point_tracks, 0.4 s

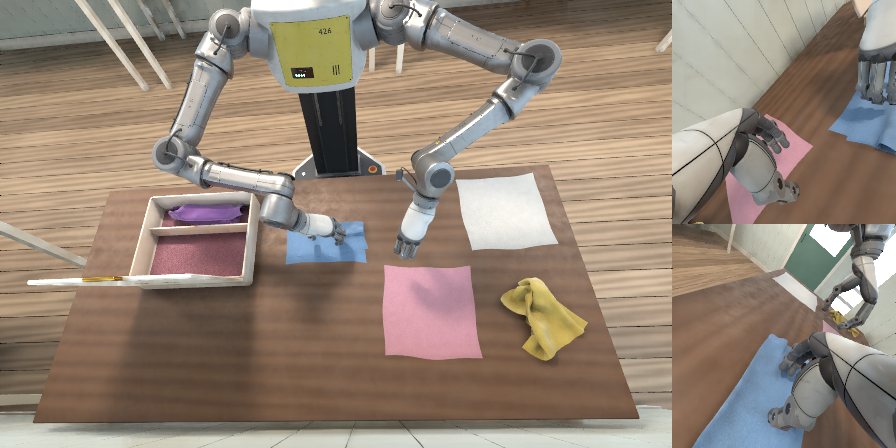R -35 37 1060, 8 44 90, 100 -5 -7, 59, tips 12 13 134, 25 88 135, 7 88 135, -11 89 131. L 201 50 959, 9 44 89, 41 -83 37, 53, tips 13 -16 134, 25 -85 135, 7 -85 136, -11 -86 131. Base. Camera 999, -9 -44 -89
0: (319.5, 217.8, 0.952)
1: (311.8, 235.3, 1.062)
2: (336.4, 234.2, 1.057)
3: (0.012, 0.013, 0.134)
4: (0.025, 0.088, 0.135)
5: (0.007, 0.088, 0.135)
6: (-0.011, 0.089, 0.131)
10: (409.1, 221.7, 0.852)
11: (408.6, 229.6, 0.973)
12: (400.3, 251.1, 0.946)
13: (0.013, -0.016, 0.134)
14: (0.025, -0.085, 0.135)
15: (0.007, -0.085, 0.136)
16: (-0.011, -0.086, 0.131)
base: (0.000, 0.000, 0.000)

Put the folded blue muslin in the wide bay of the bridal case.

0: (319.6, 218.9, 0.958)
1: (311.9, 236.2, 1.069)
2: (336.4, 235.1, 1.063)
3: (0.013, 0.013, 0.134)
13: (0.013, -0.017, 0.134)
15: (0.007, -0.085, 0.135)
